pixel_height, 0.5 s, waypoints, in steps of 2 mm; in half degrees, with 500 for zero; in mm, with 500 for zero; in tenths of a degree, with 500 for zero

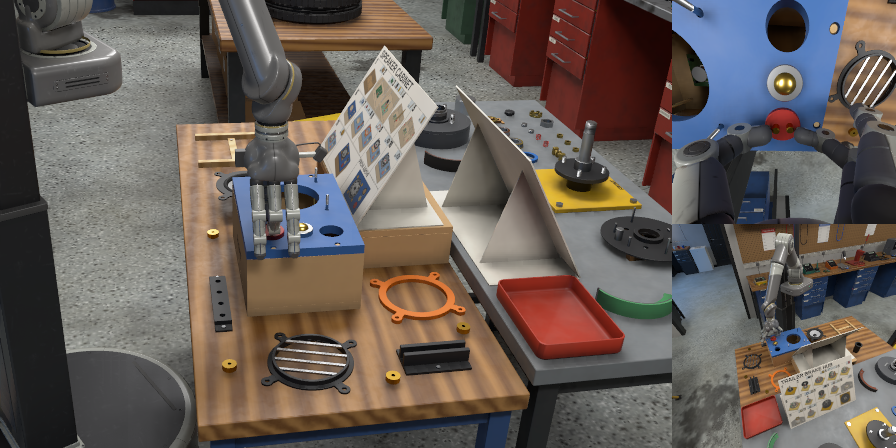R -88 729 1362, 1 100 -3, 19 -3 -98, 26, tips 0 -27 157, 30 95 177, 0 23 161, -30 94 176. Base. Camera 1694, 2 47 88, 100 -5 0

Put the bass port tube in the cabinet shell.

R270204502500500500512t500495500i500526484m500507499r500528483 B500500500
